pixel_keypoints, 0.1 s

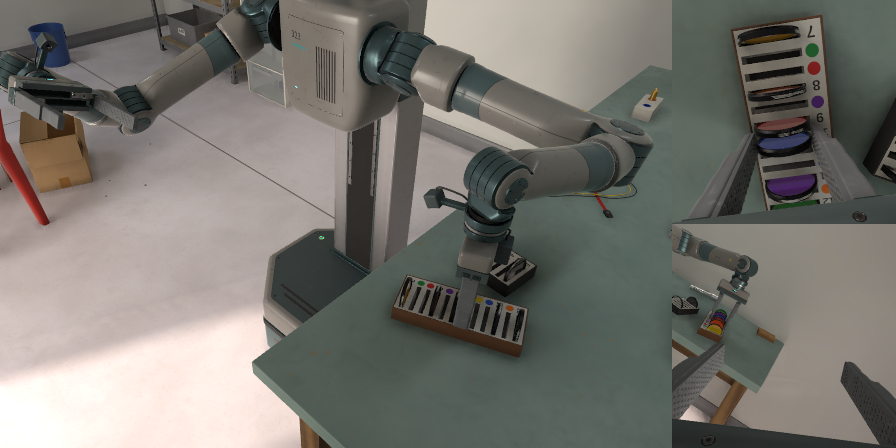R -412 -178 887, 80 43 -43, -53 15 -84, 128. L 220 140 872, -1 79 62, 38 -57 73, 59. Camera 691, 1 -79 -62

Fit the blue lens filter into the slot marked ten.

R223311500298346500220344500 L640546504631604499623646508
